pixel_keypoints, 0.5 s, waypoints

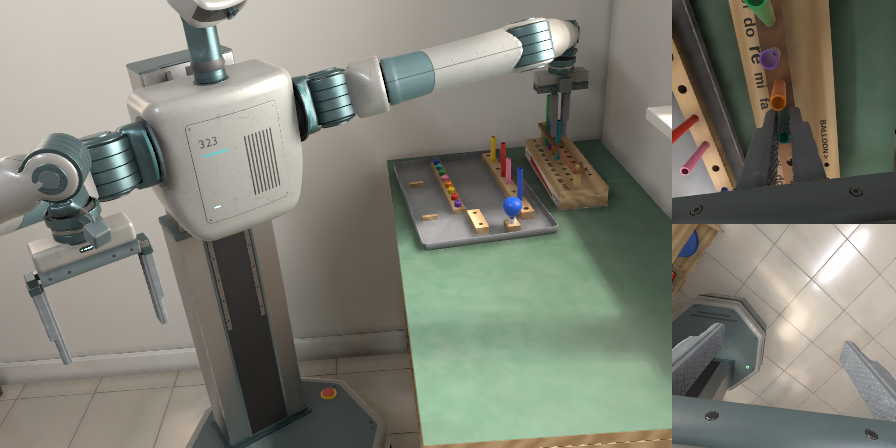R -316 155 940, 11 87 48, -84 34 -42, 128. L 601 -251 1780, 12 87 48, 99 -9 -7, 12. Base. Camera 833, -12 -87 -48

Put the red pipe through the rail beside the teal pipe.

R255553500328629500227692500 L722273489730338489710340489 B501500500
